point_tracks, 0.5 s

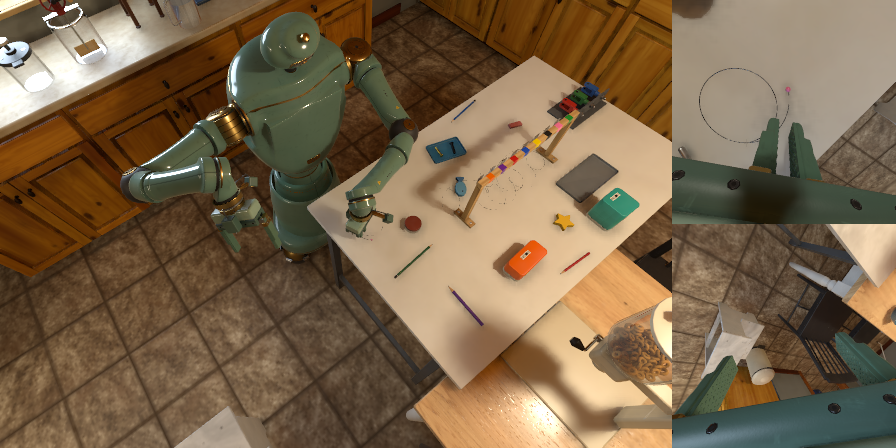R -199 51 942, 32 76 57, 92 -11 -38, 110. L 83 24 1245, 6 46 89, -52 77 -37, 13. Base. Camera 1153, -6 -47 -88
0: (232.0, 205.8, 0.874)
1: (233.6, 245.8, 0.967)
2: (277.5, 241.3, 0.917)
10: (360.0, 212.6, 1.139)
11: (357.7, 234.3, 1.239)
12: (362.6, 226.4, 1.251)
base: (0.000, 0.000, 0.000)

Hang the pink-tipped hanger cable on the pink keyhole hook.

0: (232.1, 205.8, 0.874)
1: (233.6, 245.8, 0.967)
2: (277.6, 241.3, 0.918)
10: (360.8, 213.7, 1.143)
11: (358.4, 235.4, 1.243)
12: (363.3, 227.6, 1.255)
